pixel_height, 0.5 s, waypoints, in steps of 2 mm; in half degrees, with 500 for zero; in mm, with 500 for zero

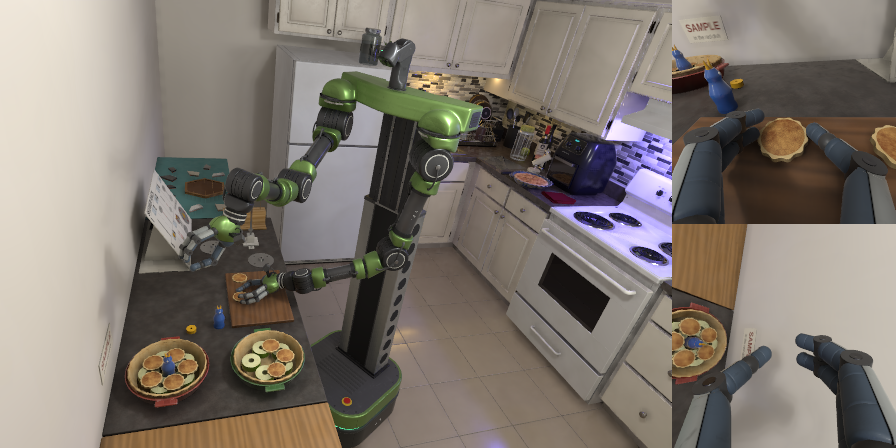R -285 635 902, -59 48 -64, -37 -87 -31, 26, tips 0 -22 145, 12 21 147, -12 21 146. L -220 1022 1276, -88 27 -38, -35 17 92, 48, tips 0 33 145, 12 -30 147, -12 -35 147. Camera 1916, 6 47 88, 99 -13 0

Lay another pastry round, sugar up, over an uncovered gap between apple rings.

R190260641500500500501t500499500i500501500m500500500 L248314474502514492496t500497499i500500500m500503499
